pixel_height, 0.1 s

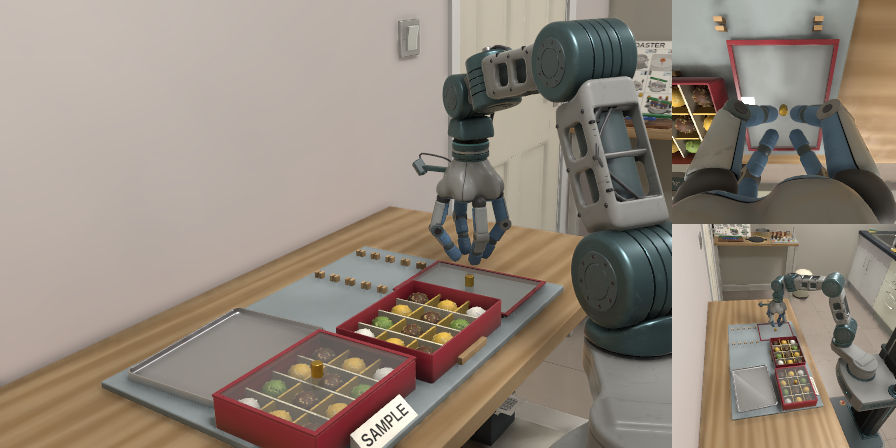R 206 435 1187, 0 100 0, 99 0 14, 30, tips 0 -24 158, 24 0 158, 0 24 158, -24 0 158. Base. Camera 520, -1 30 95, 100 5 0

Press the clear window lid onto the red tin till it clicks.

R469260063500500500501t500500500i500500500m500500500r500500500 B500500500
